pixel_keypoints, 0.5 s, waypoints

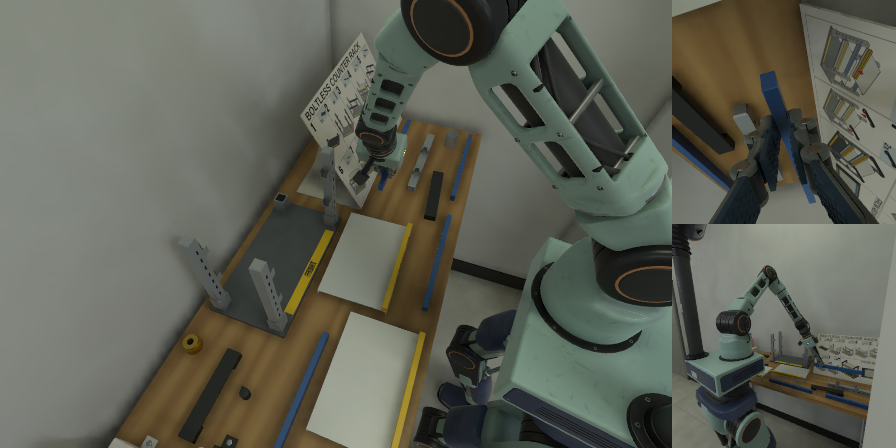R 125 -134 933, 19 17 97, -93 -27 23, 11. Base. Camera 1564, -3 -62 -79

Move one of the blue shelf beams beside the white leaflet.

R548418544554440540547438537 B500500500
